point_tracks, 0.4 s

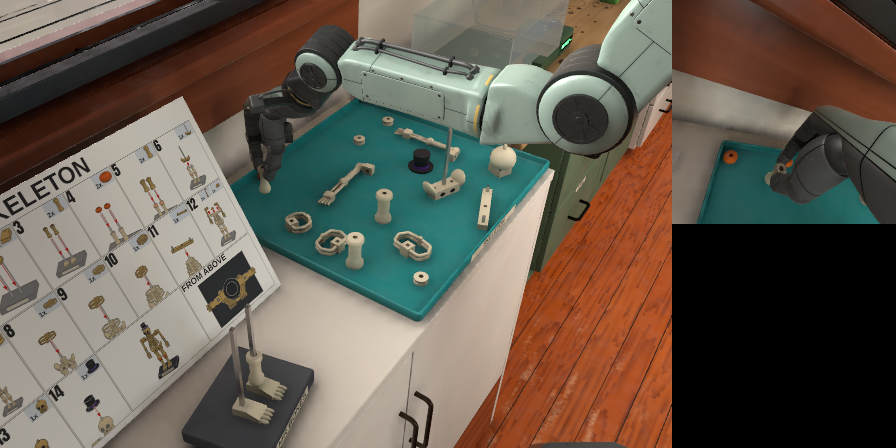R -118 -96 1106, -12 81 57, -51 -54 67, 4, tips 19 38 149, 22 71 150, 8 53 82, -13 49 73. Camera 694, 0 -78 -63
0: (267.6, 96.8, 1.037)
1: (266.3, 167.9, 1.098)
2: (259.8, 160.7, 1.114)
3: (0.019, 0.038, 0.149)
4: (0.022, 0.071, 0.150)
5: (0.008, 0.053, 0.082)
6: (-0.013, 0.049, 0.073)

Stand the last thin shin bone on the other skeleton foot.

0: (267.0, 87.7, 1.029)
1: (265.3, 159.2, 1.090)
2: (259.9, 153.4, 1.104)
3: (0.020, 0.048, 0.146)
4: (0.023, 0.060, 0.147)
5: (0.008, 0.053, 0.077)
6: (-0.013, 0.050, 0.069)
